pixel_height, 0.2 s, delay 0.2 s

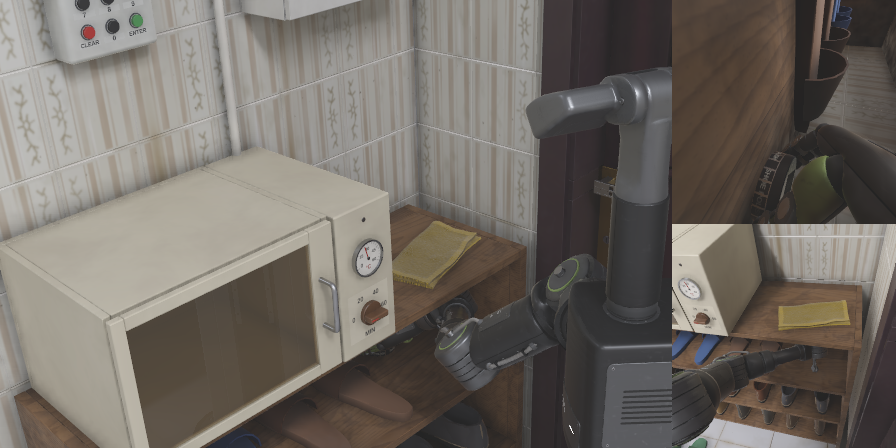R 15 1063 1607, -36 63 69, -89 0 -46, 66, tips 16 6 113, 25 88 113, 6 89 114, -11 85 111, -28 82 97. Camera 1081, -3 44 90, 100 7 0

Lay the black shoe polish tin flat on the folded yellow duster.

R383337031503500506484t501518499i500491501m500493500r500498500l500501500
